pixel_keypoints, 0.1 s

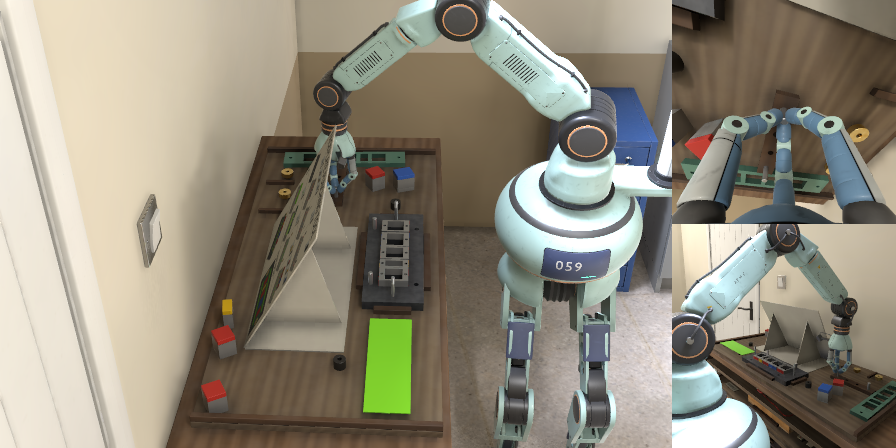R 0 -90 2101, 2 83 56, -94 -17 29, 5, tips 0 -10 146, 9 5 147, -10 5 147. Base. Camera 1165, -3 -83 -56

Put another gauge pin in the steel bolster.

R498376500503444500495441499t500508495i488493493m512493493 B500500500
